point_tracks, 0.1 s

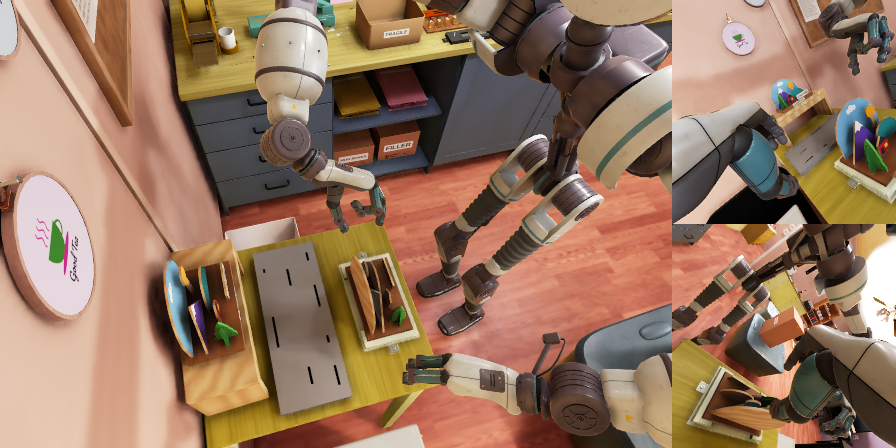R 57 -5 958, 20 84 50, 98 -19 -7, 38, tips 21 18 153, 21 98 155, 9 54 93. L 182 293 825, -46 34 82, 88 33 35, 60, tips 21 -18 153, 30 -98 155, 6 -98 154. Base. Camera 1039, 1 -53 -85
0: (350.7, 172.5, 0.897)
1: (347.8, 223.1, 0.960)
2: (373.2, 218.3, 0.955)
3: (0.021, 0.018, 0.153)
4: (0.021, 0.098, 0.155)
5: (0.009, 0.054, 0.093)
10: (474.3, 371.3, 0.726)
11: (445.5, 379.0, 0.839)
12: (412.6, 370.5, 0.811)
13: (0.021, -0.018, 0.153)
14: (0.030, -0.098, 0.155)
15: (0.006, -0.098, 0.154)
base: (0.000, 0.000, 0.000)

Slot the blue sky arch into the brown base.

done
